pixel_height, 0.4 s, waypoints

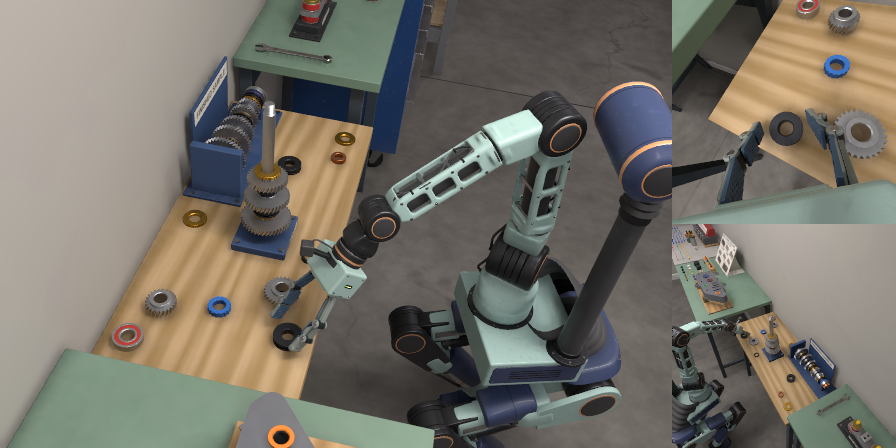R 12 1097 884, -52 81 -27, -46 1 89, 75. Base. Camera 1136, 6 68 73, 100 -9 0

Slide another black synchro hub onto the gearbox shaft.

R288330026 B500500500
